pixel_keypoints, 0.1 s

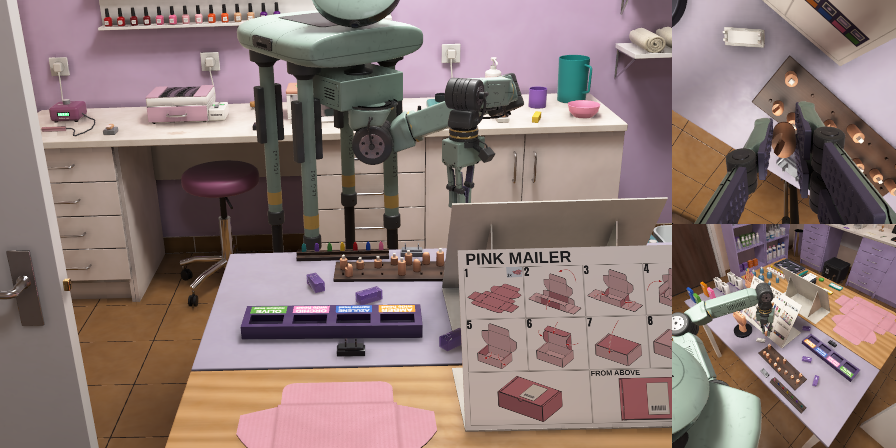R 286 -53 1803, 4 92 38, -81 25 -53, 17. Base. Camera 830, -4 -92 -38

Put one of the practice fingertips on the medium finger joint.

R641384499642457497637461500 B500500500
